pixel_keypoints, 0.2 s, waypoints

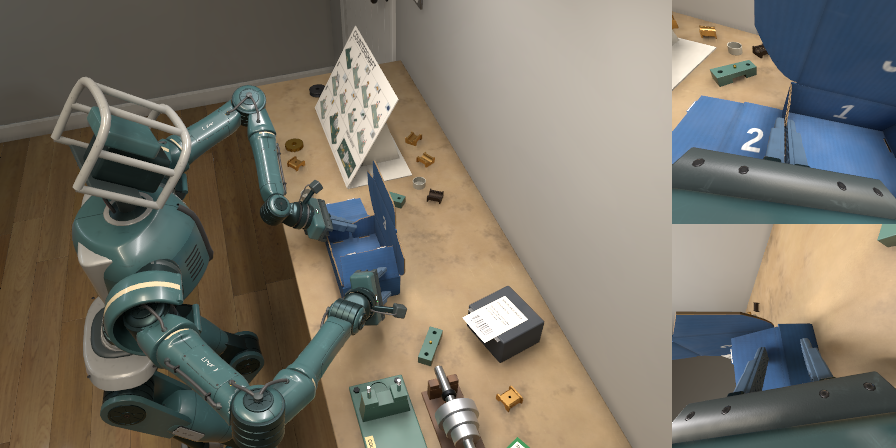R 106 133 1465, 41 -24 88, 18 97 18, 46. L 37 6 1655, 88 19 43, 21 66 -72, 2. Base. Camera 1203, -7 -72 -69

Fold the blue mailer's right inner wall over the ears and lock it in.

R523599511543557512549604507 L472488500515506502514500499 B500500500
